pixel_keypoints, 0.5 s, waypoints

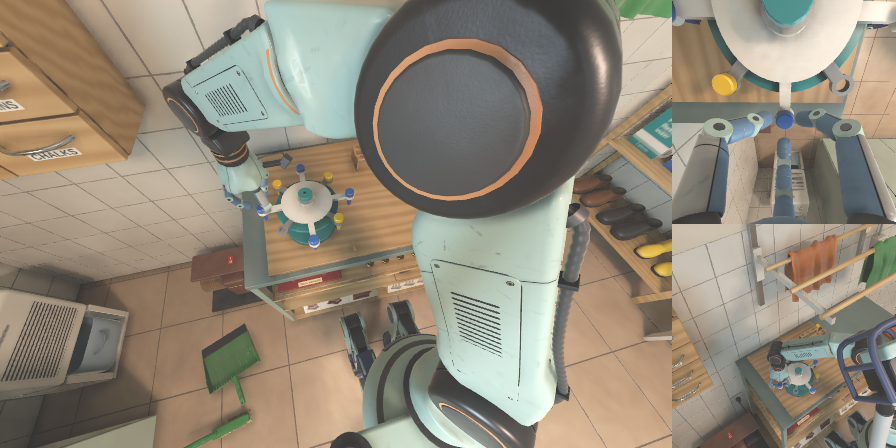R -187 -52 542, 1 49 87, -28 84 -47, 32, tips 0 -24 146, 21 12 146, -21 12 146. Base. Camera 596, 0 -50 -87

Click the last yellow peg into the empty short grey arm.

R471331532480385528473411523t500498500i501501500m499501500 B500500500
